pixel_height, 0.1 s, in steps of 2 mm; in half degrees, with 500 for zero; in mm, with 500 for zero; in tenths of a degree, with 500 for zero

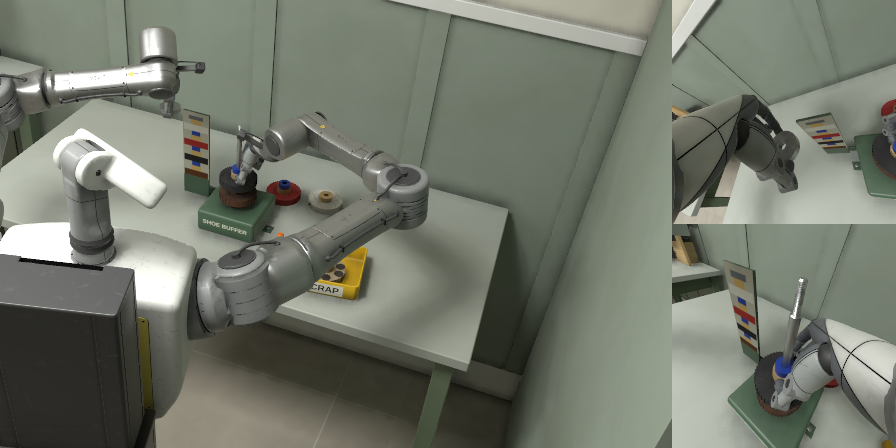R -131 1047 1545, -46 89 -1, -3 0 100, 16, tips 16 27 122, 18 71 123, 7 49 68, -11 47 60. L -294 901 1571, 0 100 0, 14 0 -99, 26, tips 15 -20 122, 17 -77 124, 7 -49 68, -11 -47 60. Base. Camera 1929, 6 60 79, 99 -10 0

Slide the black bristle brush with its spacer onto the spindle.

R237174440500500500502t500498500i500502500m500499501r500499500 L169109515500500500485t503489498i502512496m500500500r500500500 B500500500
